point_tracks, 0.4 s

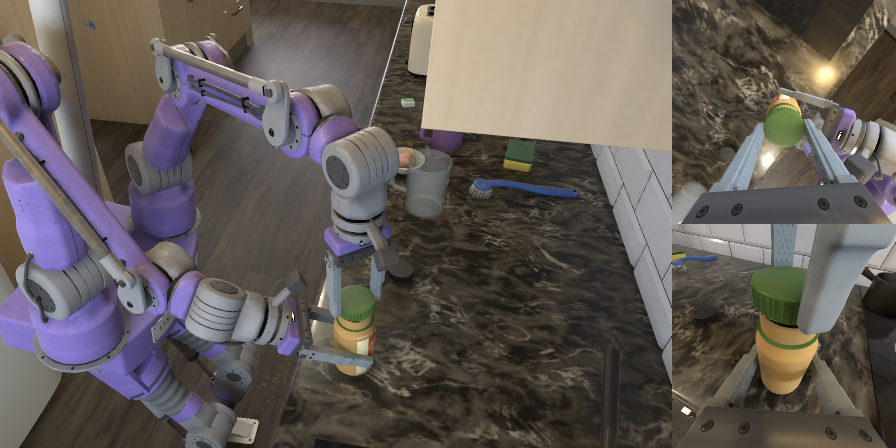R 37 187 836, 87 28 41, 16 63 -76, 63. L 29 111 771, 0 77 64, -88 30 -36, 56. Camera 724, 0 -77 -64
0: (290.5, 325.5, 0.787)
1: (353.8, 320.7, 0.867)
2: (363.7, 362.5, 0.805)
10: (356.8, 236.8, 0.694)
11: (331.7, 307.8, 0.757)
12: (377.0, 289.5, 0.784)

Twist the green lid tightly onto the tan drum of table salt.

0: (290.4, 325.1, 0.786)
1: (354.2, 322.7, 0.863)
2: (362.9, 359.4, 0.808)
10: (356.1, 241.8, 0.700)
11: (333.7, 310.1, 0.765)
12: (374.0, 295.3, 0.787)
